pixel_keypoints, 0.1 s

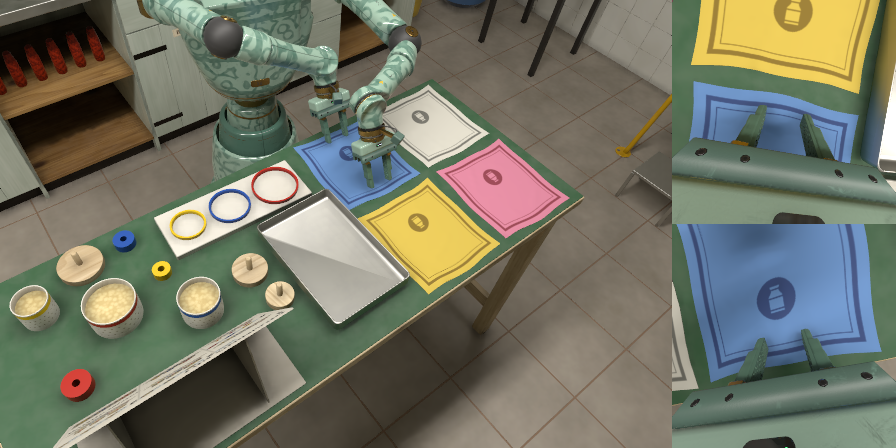R 1 -256 1508, 19 83 52, -83 42 -37, 48. L 116 -120 1401, 18 84 51, -83 41 -38, 48. Base. Camera 1905, 5 -60 -80

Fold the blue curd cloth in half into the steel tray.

R491307501 L536371502 B500500500
